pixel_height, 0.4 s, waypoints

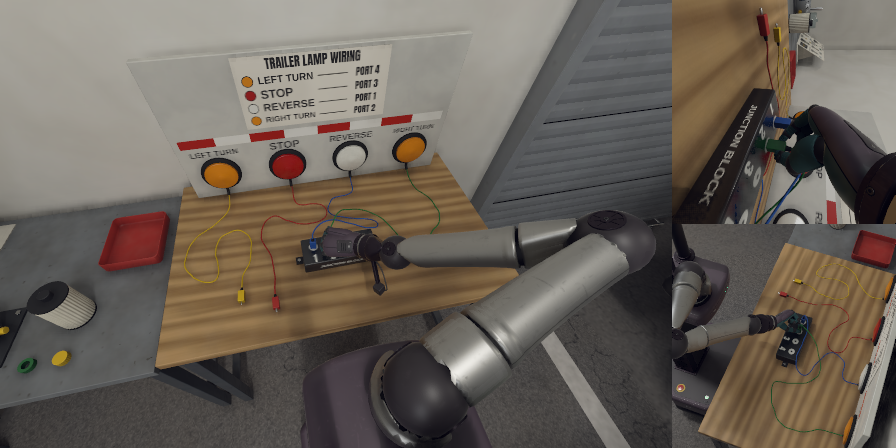R -15 687 479, -19 64 75, -98 -9 -17, 4, tips 14 34 124, 16 62 126, 6 45 63, -10 43 56, -22 42 51. Base. Camera 759, 0 79 62, 100 0 0

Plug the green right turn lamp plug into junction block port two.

R330239072500500499515t501490499i499510499m500500504r500497503l501498505 B500500500
